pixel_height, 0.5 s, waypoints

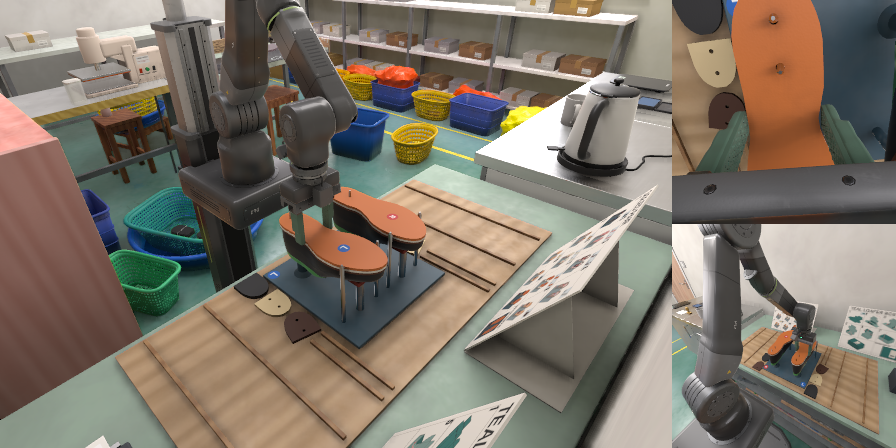R -60 485 692, 0 100 -1, 73 0 68, 62. Base. Camera 650, -2 56 83, 100 3 0

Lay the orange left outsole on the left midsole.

R313230163500500500515 B500500500
